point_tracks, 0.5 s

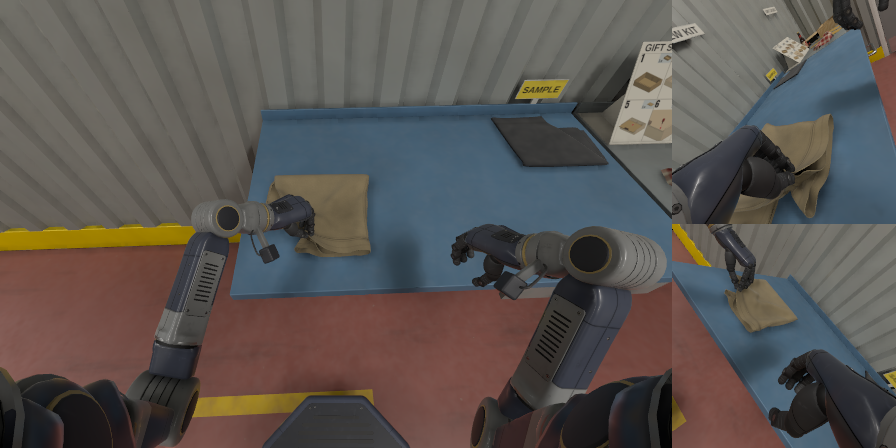R 254 87 554, 0 61 79, -41 -72 55, 34, tips 15 22 124, 21 71 125, 4 71 125, -12 72 121, -27 74 109. L -67 18 694, 22 44 87, -74 65 -15, 0, tips 15 -38 125, 21 -49 125, 3 -49 126, -13 -47 122, -28 -49 109. Base. Head 0 53. Camera 1447, 0 -61 -80
0: (495.1, 232.0, 0.459)
1: (477.3, 280.3, 0.539)
2: (458.4, 257.3, 0.569)
3: (0.015, 0.022, 0.124)
4: (0.021, 0.071, 0.125)
5: (0.004, 0.071, 0.125)
6: (-0.012, 0.072, 0.121)
7: (-0.027, 0.074, 0.109)
10: (289.1, 205.7, 0.590)
11: (303.8, 233.2, 0.693)
12: (310.1, 227.7, 0.695)
13: (0.015, -0.038, 0.125)
14: (0.021, -0.049, 0.125)
15: (0.003, -0.049, 0.126)
16: (-0.013, -0.047, 0.122)
17: (-0.028, -0.049, 0.109)
base: (0.000, 0.000, 0.000)
head: (0.001, 0.918)

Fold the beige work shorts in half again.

0: (495.2, 232.0, 0.459)
1: (477.4, 280.2, 0.539)
2: (458.6, 257.3, 0.569)
4: (0.021, 0.072, 0.125)
10: (271.4, 222.5, 0.587)
11: (298.5, 238.8, 0.693)
12: (303.9, 232.6, 0.692)
13: (0.021, -0.081, 0.100)
14: (0.018, -0.025, 0.113)
15: (0.005, -0.035, 0.119)
16: (-0.013, -0.048, 0.122)
head: (0.002, 0.917)
